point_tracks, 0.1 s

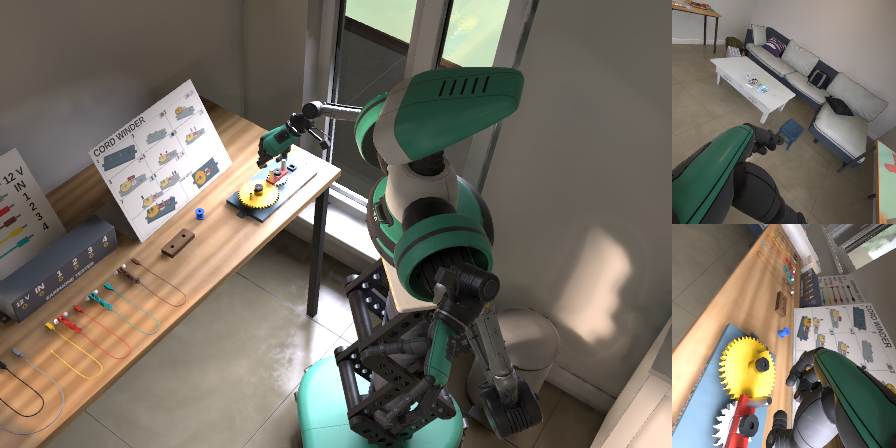R -197 -178 2254, -31 50 81, -76 38 -53, 19, tips 16 23 106, 17 71 108, 7 43 74, -10 40 66, -21 39 60. L 78 257 1214, -87 42 24, -24 -81 54, 96, tips 15 12 123, 21 -106 124, 4 -106 125, -13 -107 122, -28 -104 102. Base. Camera 1613, 8 -69 -72
0: (279.4, 140.1, 2.157)
1: (274.5, 161.4, 2.264)
2: (264.1, 165.7, 2.244)
3: (0.016, 0.023, 0.106)
4: (0.017, 0.071, 0.108)
5: (0.007, 0.043, 0.074)
6: (-0.010, 0.040, 0.066)
7: (-0.021, 0.039, 0.060)
10: (450.9, 353.4, 1.186)
11: (373.6, 349.6, 1.246)
12: (393.6, 415.7, 1.183)
13: (0.015, 0.012, 0.123)
14: (0.021, -0.106, 0.124)
15: (0.004, -0.106, 0.125)
16: (-0.013, -0.107, 0.122)
17: (-0.028, -0.104, 0.102)
base: (0.000, 0.000, 0.000)

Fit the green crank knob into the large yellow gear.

0: (280.6, 128.2, 2.125)
1: (275.9, 150.4, 2.232)
2: (264.6, 153.9, 2.213)
4: (0.016, 0.070, 0.107)
10: (450.8, 353.5, 1.186)
11: (373.5, 349.7, 1.246)
12: (393.5, 415.8, 1.183)
